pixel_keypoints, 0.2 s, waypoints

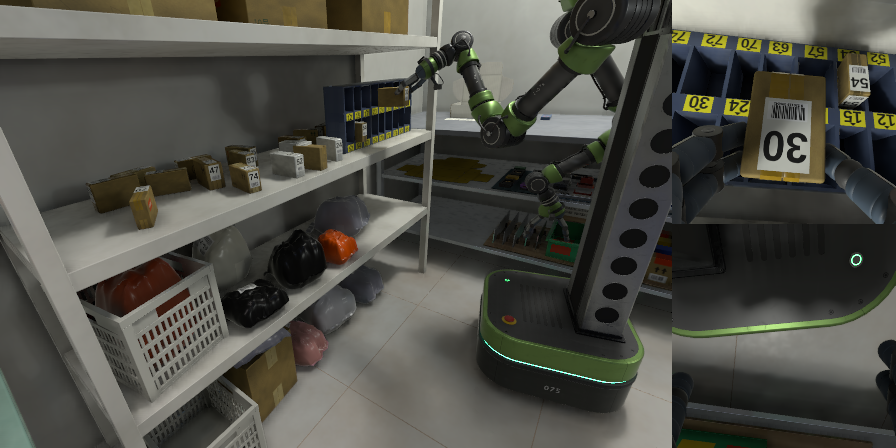R 863 49 1388, 6 91 41, -92 -12 38, 126, tips 0 -75 146, 12 74 147, -12 74 147. L 249 -499 1262, -61 37 70, -60 36 -71, 44, tips 0 31 145, 12 -31 146, -12 -31 147. Base. Camera 1114, -6 -91 -41

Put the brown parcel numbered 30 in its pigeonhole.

R713476500 L598265545571297548577296539t500489498i500510498m500510498 B500500500
